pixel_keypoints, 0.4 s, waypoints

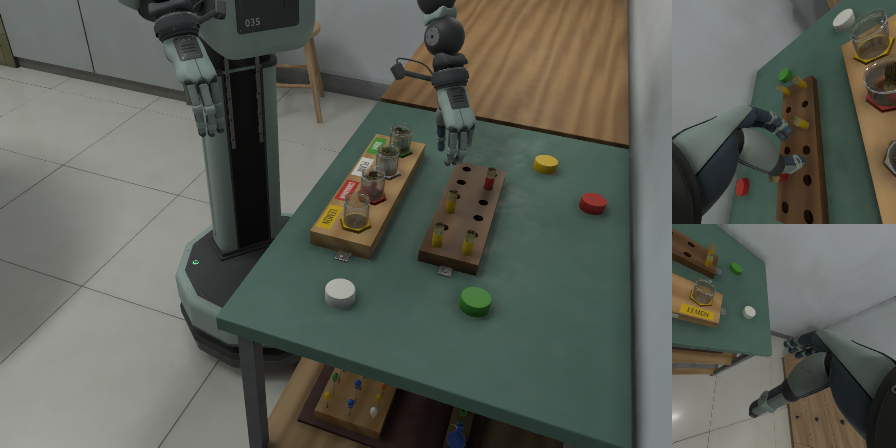R -202 -171 927, -3 79 61, 48 55 -69, 81, tips 13 -10 103, 18 89 104, 3 90 105, -11 90 102. L 201 -131 1089, -2 76 65, -28 -63 72, 32, tips 13 -17 105, 20 -62 106, 6 -62 106, -9 -34 56. Base. Camera 667, 3 -79 -61

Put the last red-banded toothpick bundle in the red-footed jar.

R361221500360315500381355500 L667310526646386523662410519t500501500i500501500m500501500r500500500 B500500500
